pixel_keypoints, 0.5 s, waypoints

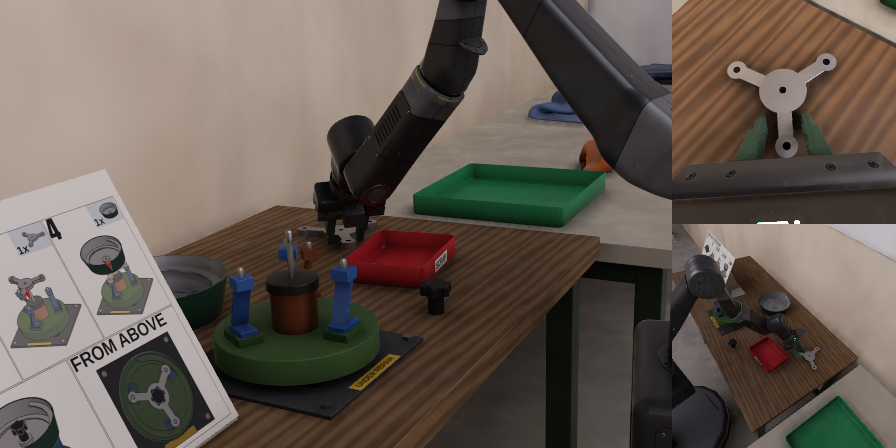R 15 17 1574, -7 60 80, 98 -11 16, 41. Base. Camera 465, -6 -96 -27

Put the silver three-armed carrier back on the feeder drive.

R513448501502515503514513499 B500500500
